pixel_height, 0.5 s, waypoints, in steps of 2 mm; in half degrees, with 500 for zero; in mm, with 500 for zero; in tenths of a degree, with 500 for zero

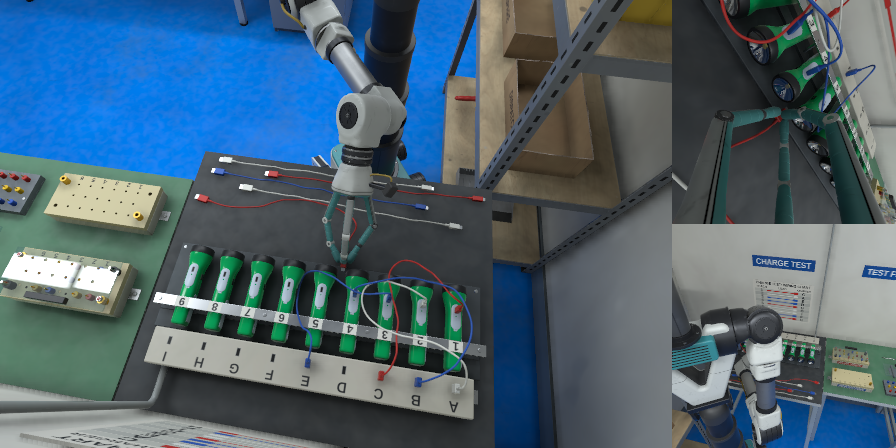R 16 761 271, -11 70 -71, -91 -35 -21, 4, tips 0 -12 199, 1 0 198, -10 6 200. Base. Camera 1594, 0 91 42, 100 0 0

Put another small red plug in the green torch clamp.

R342263414496503501496t500504499i500500500m505493498 B500500500
